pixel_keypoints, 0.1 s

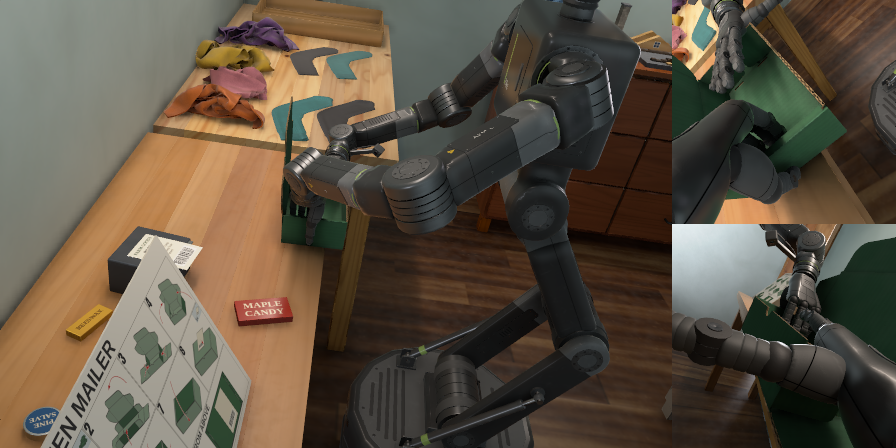R -13 -44 1529, -11 98 -16, -23 -18 -96, 96, tips 122 1 40, 27 144 97, 4 153 102, -18 145 98, -43 125 82. L -55 24 1375, -14 87 48, -11 46 -88, 24, tips 16 -30 123, 21 -70 125, 4 -69 125, -13 -66 121, -28 -66 109. Base. Camera 1580, 13 -84 -53

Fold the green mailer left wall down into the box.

R499403502500481501488467502t500499499i500499501m500500500r500500500l495501496 L481443499472521504474512494t500488497i500512497m500504499r500501500l500500500 B500500500
